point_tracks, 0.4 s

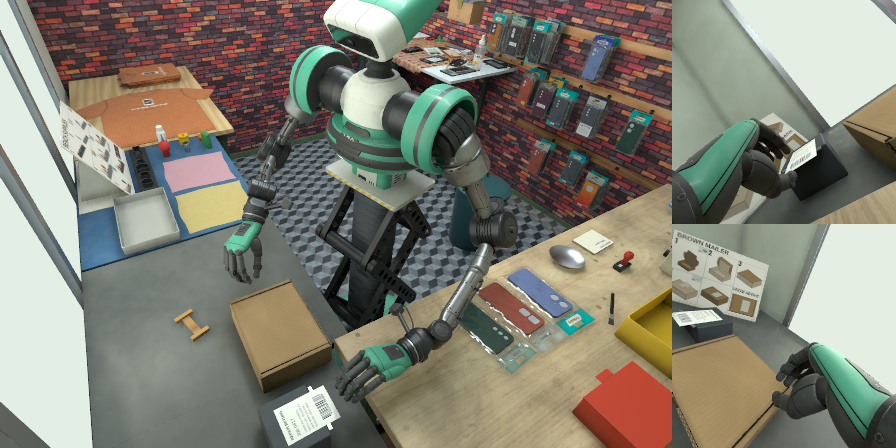R -214 132 982, 14 94 30, -58 32 -75, 14, tips 15 32 124, 21 61 125, 4 61 125, -13 62 122, -27 64 109. L 23 335 801, -67 74 11, 56 40 73, 26, tips 15 -27 124, 21 -67 126, 4 -68 126, -13 -68 122, -28 -70 109. Base. Camera 869, 2 -77 -63
0: (240.5, 230.6, 0.946)
1: (255.4, 272.3, 0.994)
2: (245.3, 278.0, 0.969)
3: (0.015, 0.032, 0.124)
4: (0.021, 0.061, 0.125)
5: (0.004, 0.061, 0.125)
6: (-0.013, 0.062, 0.122)
7: (-0.027, 0.064, 0.109)
10: (385.8, 344.6, 0.788)
11: (351.9, 386.5, 0.818)
12: (340.0, 384.4, 0.785)
13: (0.015, -0.027, 0.124)
14: (0.021, -0.067, 0.126)
15: (0.004, -0.068, 0.126)
16: (-0.013, -0.068, 0.122)
17: (-0.028, -0.070, 0.109)
base: (0.000, 0.000, 0.000)

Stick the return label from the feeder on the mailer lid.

0: (240.5, 230.6, 0.946)
1: (255.4, 272.3, 0.994)
2: (245.5, 278.0, 0.969)
5: (0.004, 0.060, 0.125)
10: (379.2, 349.3, 0.794)
11: (345.9, 390.8, 0.824)
12: (333.7, 388.8, 0.790)
13: (0.014, -0.026, 0.124)
14: (0.021, -0.068, 0.125)
15: (0.004, -0.068, 0.125)
17: (-0.027, -0.070, 0.109)
